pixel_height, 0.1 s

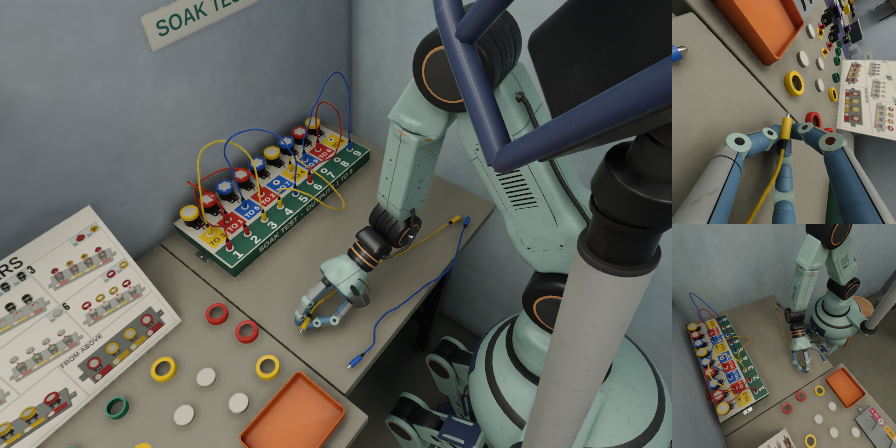R -77 753 407, -68 55 -49, -73 -42 54, 3, tips 0 -9 148, 10 7 148, -6 4 147. Base. Camera 781, -2 76 65, 100 3 0

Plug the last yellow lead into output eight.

R304316039500500500497t500499499i493495499m503498499 B500500500
